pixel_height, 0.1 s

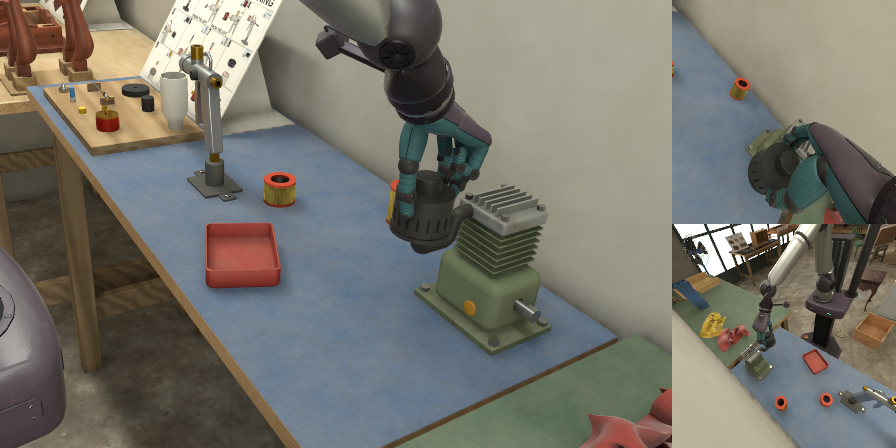R 132 339 700, 1 100 -1, 67 1 74, 60, tips 15 10 124, 24 85 125, 6 84 125, -10 43 56, -22 41 51. Camera 507, 4 48 88, 100 -8 0

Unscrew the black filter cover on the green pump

R424197168501437502485t501524497i499481498m500483497r499501499l500500500
